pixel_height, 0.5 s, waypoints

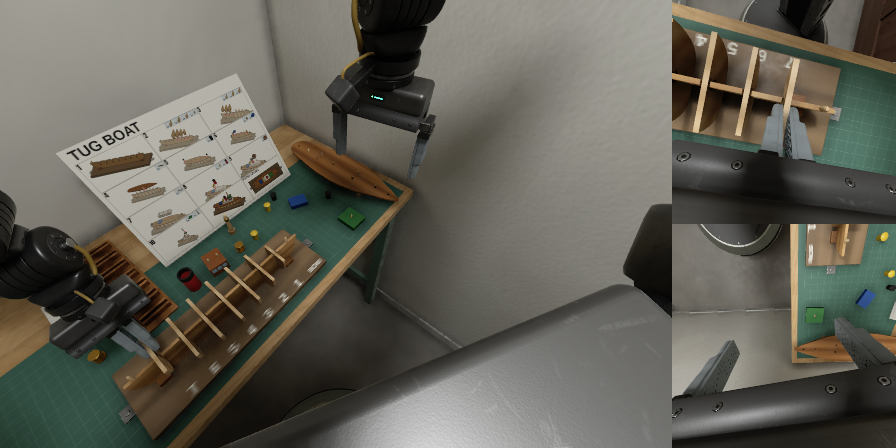R 62 280 350, 1 100 0, -88 1 47, 110. L -320 504 127, 34 90 -27, -63 0 -78, 5. Base. Camera 598, 0 79 61, 100 0 0

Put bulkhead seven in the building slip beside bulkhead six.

R375156317 L153349073500500500495 B500500500
